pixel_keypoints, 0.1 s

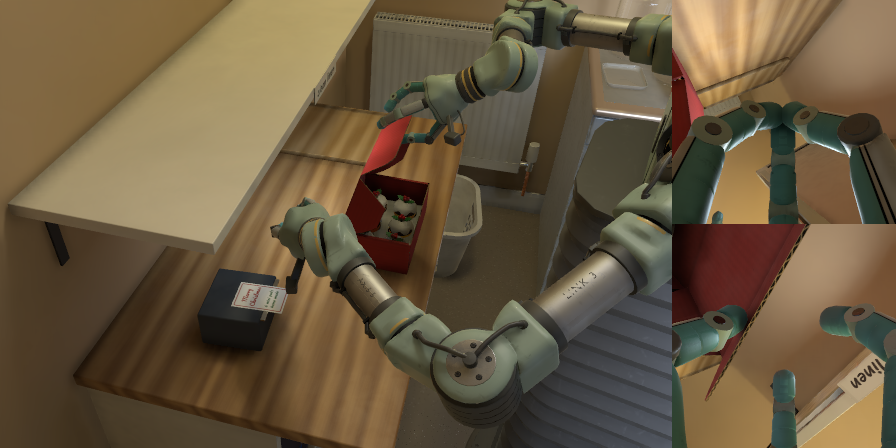R 108 -191 1198, -78 31 55, -57 -72 -40, 56, tips 0 -37 147, 31 18 146, -31 18 146. L -73 -1 1118, -28 -13 95, -95 20 -25, 0, tips 0 6 146, 6 -5 147, -7 -5 146. Base. Camera 886, 1 -77 -64

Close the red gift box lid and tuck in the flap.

R593291497548354496528309498t500501500i500499500m500500500 L474512500t500497498i496503498m503501498 B500500500
